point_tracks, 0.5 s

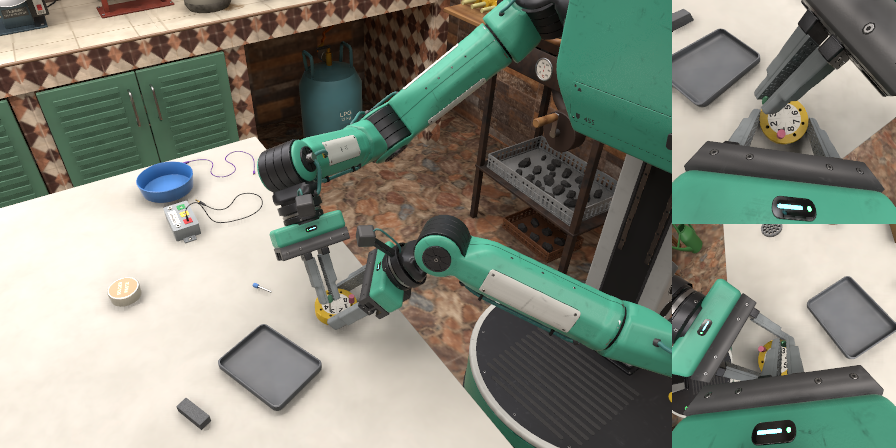R -13 110 873, 30 95 5, -90 30 -31, 8. L 8 130 912, -69 48 54, 18 -62 77, 69. Camera 686, -5 -78 -62
0: (303.7, 220.1, 0.867)
1: (335.1, 290.2, 0.877)
2: (318.7, 296.3, 0.868)
10: (395.1, 271.0, 0.846)
11: (344.5, 283.4, 0.946)
12: (335.2, 323.2, 0.878)

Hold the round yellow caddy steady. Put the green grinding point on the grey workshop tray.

0: (303.0, 211.6, 0.856)
1: (334.5, 282.8, 0.866)
2: (318.6, 288.7, 0.858)
10: (395.3, 271.2, 0.847)
11: (344.4, 284.3, 0.944)
12: (335.5, 322.4, 0.879)
